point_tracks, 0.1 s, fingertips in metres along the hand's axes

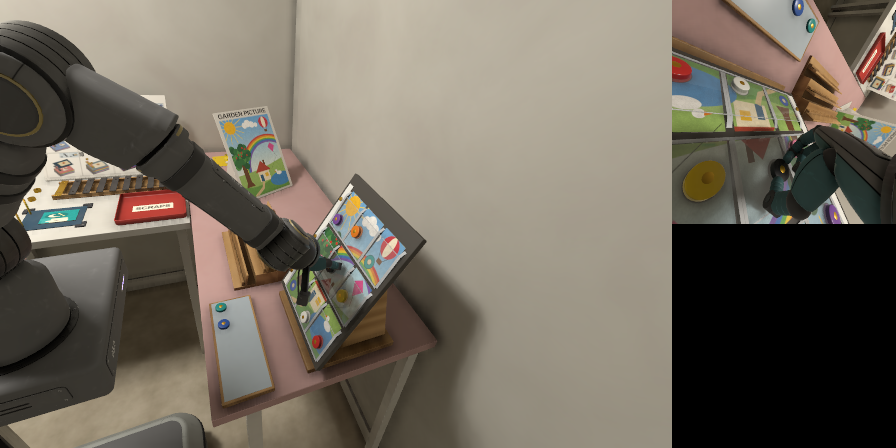R -8 89 664, 75 25 61, -63 0 78, 11, tips 14 22 90, 15 54 91, 6 37 60. Base. Camera 611, 11 -82 -56
0: (282.9, 254.4, 0.591)
1: (336.0, 265.6, 0.652)
2: (326.8, 264.1, 0.676)
3 thumb: (0.014, 0.022, 0.090)
4 index: (0.015, 0.054, 0.091)
5 middle: (0.006, 0.037, 0.060)
base: (0.000, 0.000, 0.000)

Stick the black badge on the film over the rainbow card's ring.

0: (283.7, 254.7, 0.591)
1: (337.5, 266.1, 0.650)
2: (326.5, 264.2, 0.679)
3 thumb: (0.013, 0.017, 0.091)
4 index: (0.014, 0.060, 0.092)
5 middle: (0.006, 0.037, 0.059)
